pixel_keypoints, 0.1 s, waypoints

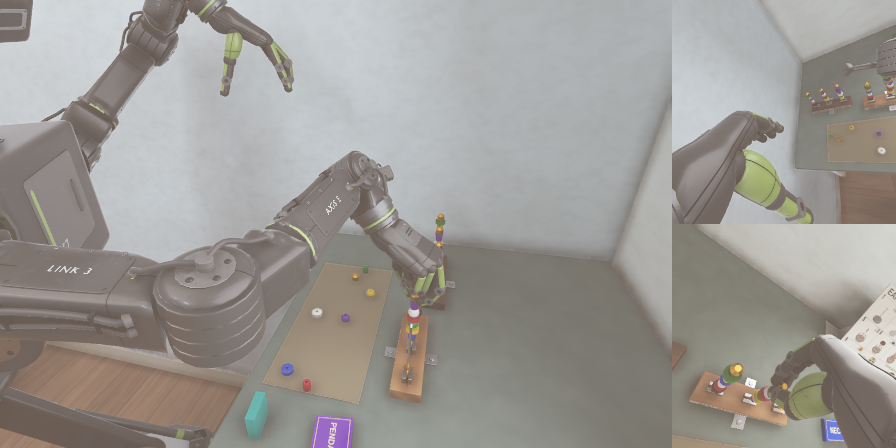R 131 116 637, 4 88 47, 90 18 -41, 3, tips 22 38 123, 24 53 124, 7 59 125, -10 43 56, -22 42 51. L -149 -256 724, 3 88 47, -97 14 -20, 96, tips 15 12 123, 21 -106 124, 4 -106 125, -13 -107 122, -28 -104 102. Base. Camera 544, -4 -88 -47

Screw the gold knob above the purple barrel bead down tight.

R582507496573600494583604497t496521492i497492497m499488495r500500500l500500500 L411186498388299498450292498 B500500499
